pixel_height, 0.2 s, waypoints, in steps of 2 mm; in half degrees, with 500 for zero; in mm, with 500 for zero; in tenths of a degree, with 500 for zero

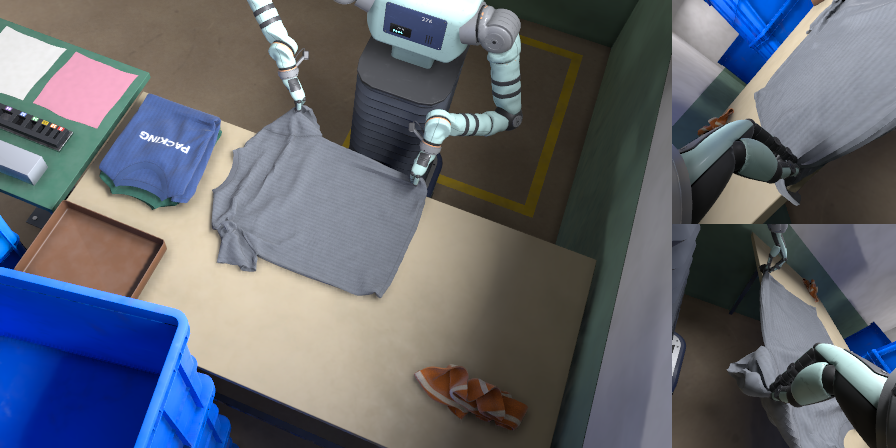R -38 1791 1389, 0 100 -1, 39 -1 -92, 0, tips 10 34 105, 18 37 104, 4 41 106. L 336 1817 1137, 0 100 0, 37 0 93, 0, tips 13 -32 105, 18 -44 106, 5 -43 103. Base. Camera 2671, 4 88 47, 100 -5 0

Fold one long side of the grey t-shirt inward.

R297107440500501500500t506532483i497482490m501489493 L414179427500500499500t503467482i497522489m500507496 B500500500
